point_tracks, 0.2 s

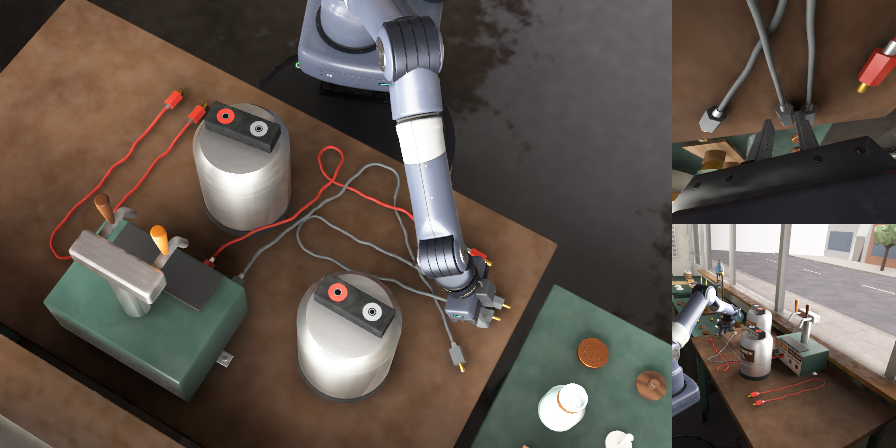R 271 161 1649, 43 49 76, 27 -87 41, 31. Camera 1590, 3 -41 -91
0: (461.9, 282.2, 1.558)
1: (480.1, 324.0, 1.639)
2: (485.9, 298.6, 1.659)

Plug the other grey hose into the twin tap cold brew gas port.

0: (460.4, 287.3, 1.560)
1: (478.6, 328.8, 1.640)
2: (484.4, 303.3, 1.661)
